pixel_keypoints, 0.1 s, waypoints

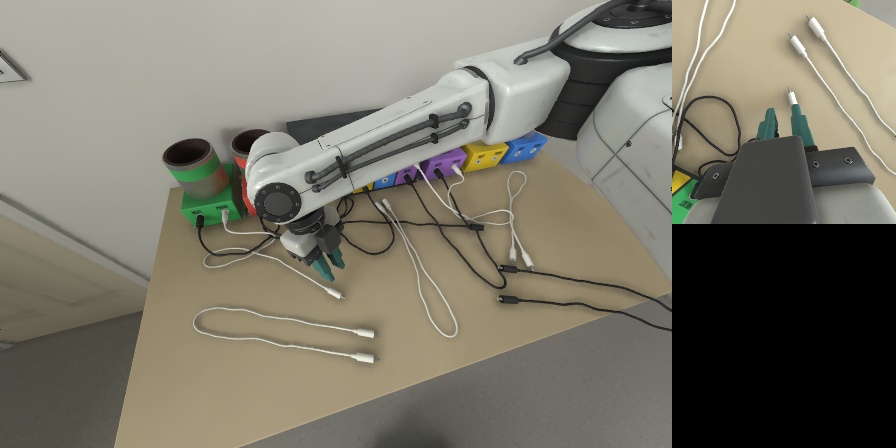R -8 86 437, 31 73 61, -61 65 -46, 22. Base. Head -14 54. Camera 490, 0 -58 -81

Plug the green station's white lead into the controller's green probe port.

R467521485500568495488595491 B500500500 E499500
